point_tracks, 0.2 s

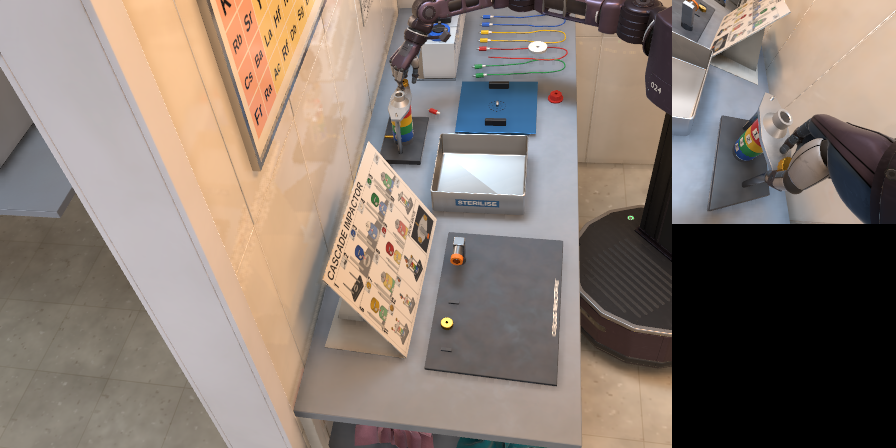R 200 -391 2001, 15 66 74, -76 56 -34, 16, tips 15 20 105, 13 60 105, 6 36 62, -8 34 55, -17 33 50. Base. Camera 2142, -15 -67 -73
0: (403.4, 46.0, 1.912)
1: (411.6, 79.1, 2.007)
2: (402.3, 85.4, 1.994)
3: (0.015, 0.020, 0.105)
4: (0.013, 0.060, 0.105)
5: (0.006, 0.036, 0.062)
6: (-0.008, 0.034, 0.055)
7: (-0.017, 0.033, 0.050)
base: (0.000, 0.000, 0.000)

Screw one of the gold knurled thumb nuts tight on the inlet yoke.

0: (403.3, 42.9, 1.921)
1: (411.5, 76.3, 2.015)
2: (402.3, 82.7, 2.002)
3: (0.013, 0.019, 0.105)
5: (0.006, 0.036, 0.061)
6: (-0.008, 0.034, 0.054)
7: (-0.018, 0.033, 0.049)
